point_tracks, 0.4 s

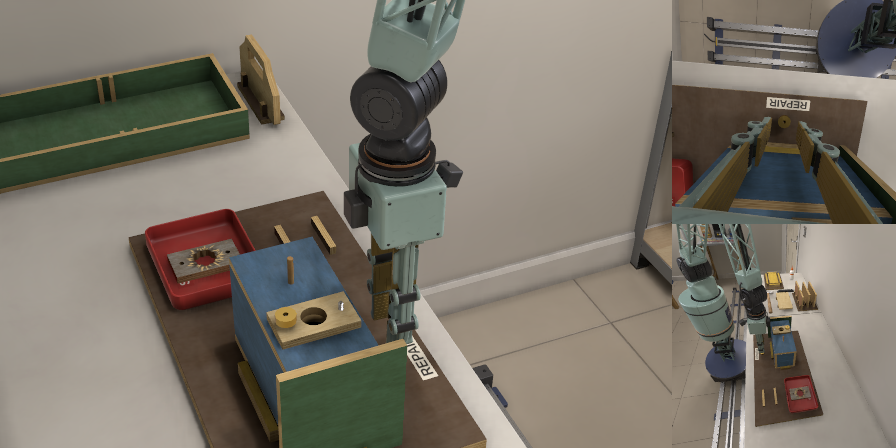R 72 119 1452, 1 79 62, 32 58 -75, 44. Camera 1094, 0 -78 -62
0: (393.1, 243.0, 1.379)
1: (382.1, 299.2, 1.476)
2: (399.7, 331.1, 1.428)

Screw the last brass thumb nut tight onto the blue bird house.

0: (393.1, 258.6, 1.393)
1: (380.7, 313.5, 1.491)
2: (400.9, 344.9, 1.444)
